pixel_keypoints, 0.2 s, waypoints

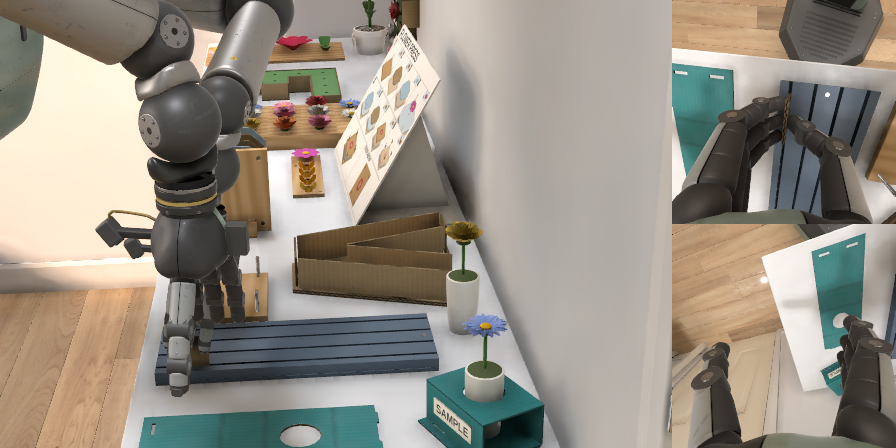R -139 119 1137, 3 92 39, 15 -39 91, 126, tips 0 -75 145, 23 74 147, 0 74 147, -23 74 147. L -197 149 1485, -15 96 24, -8 -26 96, 1, tips 0 12 145, 23 -7 147, 0 -7 147, -23 -7 147. Camera 771, -3 -92 -39

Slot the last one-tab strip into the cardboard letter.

R354511500344728500381624500 L363538500352663499351669502t500482490i500509495m500509495r500510495
